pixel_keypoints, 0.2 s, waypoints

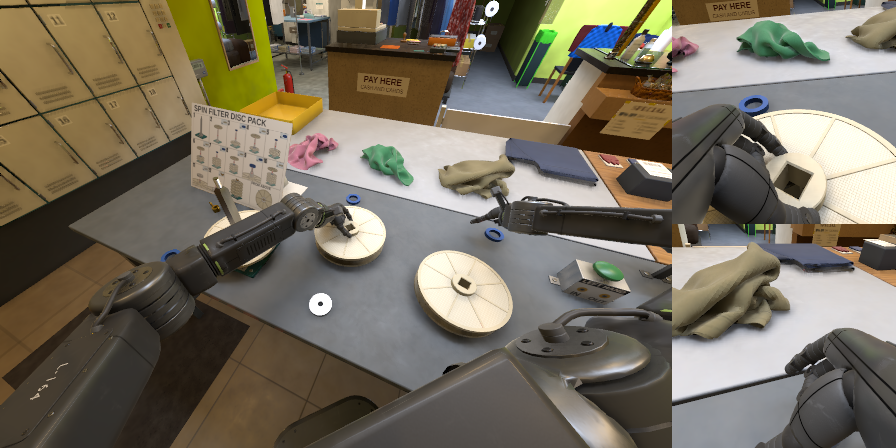R 448 -23 676, -26 19 94, 89 -33 32, 50, tips 13 -4 105, 13 82 105, 5 36 62, -9 34 55, -18 33 50. L 39 8 654, 57 62 54, -13 72 -69, 31, tips 14 -9 105, 13 -70 105, 5 -36 59, -8 -33 53, -18 -33 48. Base. Head -21 46. Camera 540, 0 -69 -72

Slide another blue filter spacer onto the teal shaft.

R695479490645498496660489490t500500500i500499500m500500500r500500500l501500500 L487452476511503486512489471t500482498i501518498m500500498r500500498l500500498 B500500500
